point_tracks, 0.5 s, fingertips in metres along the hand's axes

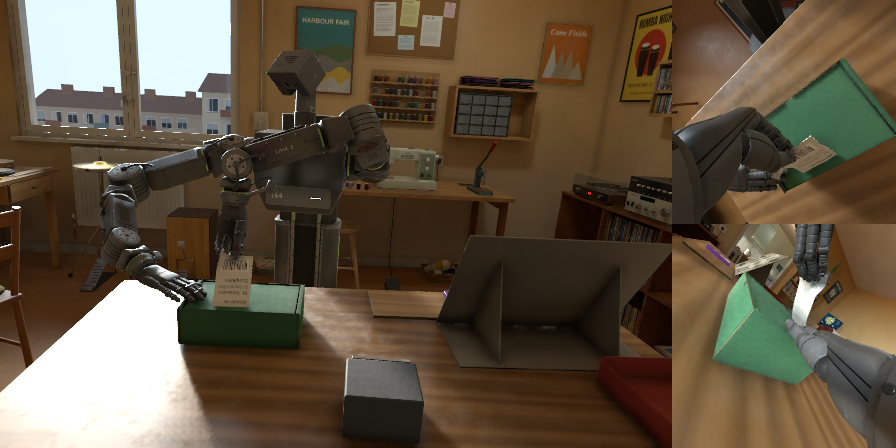R -350 193 1018, 32 95 5, 83 -25 -49, 25, tips 47 87 62, 23 121 81, 4 129 85, -15 122 81, -34 104 71. L -219 71 993, 0 87 -50, 16 -49 -85, 0, tips 13 -34 104, 18 -42 105, 3 -45 105, -11 -39 102, -23 -40 91. Base. Camera 494, 6 -97 -25
0: (159.9, 258.7, 1.012)
1: (171.3, 311.0, 1.029)
2: (184.7, 307.8, 1.007)
3 thumb: (0.047, 0.087, 0.062)
4 index: (0.023, 0.121, 0.081)
5 middle: (0.004, 0.129, 0.085)
6 ring: (-0.015, 0.122, 0.081)
7 little: (-0.034, 0.104, 0.071)
10: (240.2, 208.7, 1.053)
11: (234.4, 253.6, 0.985)
12: (234.7, 257.6, 1.002)
13 thumb: (0.013, -0.034, 0.104)
14 index: (0.018, -0.042, 0.105)
15 middle: (0.003, -0.045, 0.105)
16 ring: (-0.011, -0.039, 0.102)
17 little: (-0.023, -0.040, 0.091)
base: (0.000, 0.000, 0.000)

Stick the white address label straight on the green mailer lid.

0: (159.9, 258.8, 1.012)
1: (171.3, 311.2, 1.029)
2: (184.5, 308.1, 1.007)
3 thumb: (0.047, 0.088, 0.063)
4 index: (0.023, 0.120, 0.081)
5 middle: (0.004, 0.127, 0.087)
6 ring: (-0.015, 0.121, 0.082)
10: (242.2, 217.7, 1.082)
11: (236.3, 260.1, 1.007)
12: (236.5, 264.4, 1.024)
13 thumb: (0.015, -0.044, 0.101)
14 index: (0.017, -0.038, 0.103)
15 middle: (0.003, -0.043, 0.104)
